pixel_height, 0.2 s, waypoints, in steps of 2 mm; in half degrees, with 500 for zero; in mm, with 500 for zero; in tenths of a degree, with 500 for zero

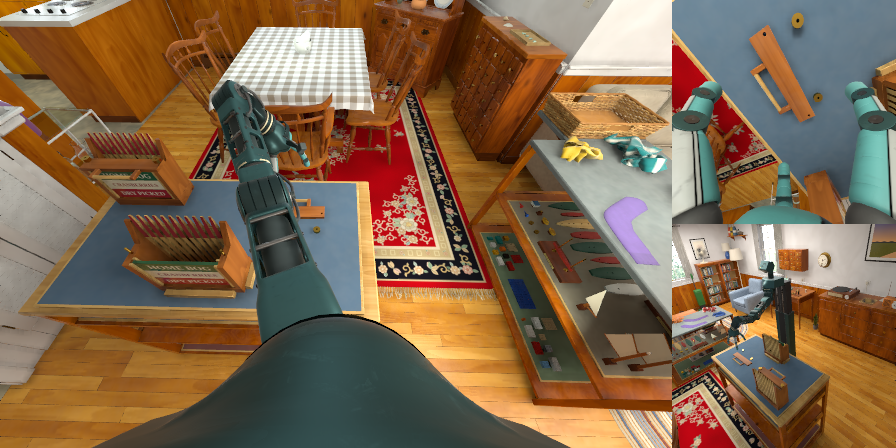R -167 490 557, 0 100 0, -86 0 -51, 148, tips 0 -85 152, 73 42 153, -73 42 153. Base. Camera 1552, 0 81 59, 100 0 0

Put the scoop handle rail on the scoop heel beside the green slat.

R282176520t500500500i500500500m500500500 B500500500
